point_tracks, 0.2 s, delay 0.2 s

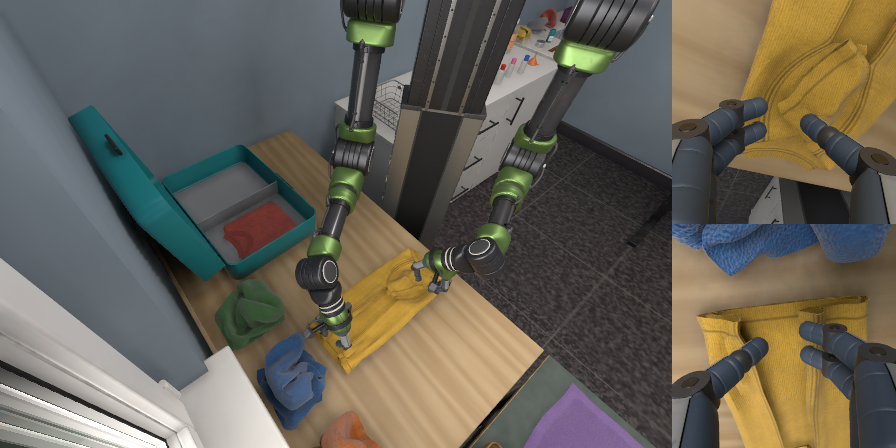R -6 295 915, -4 64 77, -63 -62 48, 26, tips 0 -22 146, 12 21 147, -12 21 147. L 260 167 1004, -12 55 83, -85 -49 20, 27, tips 0 22 145, 12 -22 147, -12 -22 147. Base. Camera 942, 3 -64 -77
0: (334.3, 315.4, 0.822)
1: (338.2, 341.9, 0.904)
2: (327.4, 328.5, 0.926)
3: (0.000, -0.022, 0.146)
4: (0.012, 0.021, 0.147)
5: (-0.012, 0.021, 0.147)
10: (440.6, 261.8, 0.905)
11: (417.9, 276.5, 1.009)
12: (432.6, 285.1, 0.999)
13: (0.000, 0.022, 0.145)
14: (0.012, -0.022, 0.147)
15: (-0.012, -0.022, 0.147)
base: (0.000, 0.000, 0.000)

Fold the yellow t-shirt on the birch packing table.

0: (336.5, 316.1, 0.811)
1: (340.9, 342.2, 0.894)
2: (328.6, 329.8, 0.913)
10: (440.0, 267.5, 0.882)
11: (416.6, 284.6, 0.982)
12: (432.5, 291.9, 0.975)
14: (0.012, -0.021, 0.146)
15: (-0.012, -0.021, 0.147)
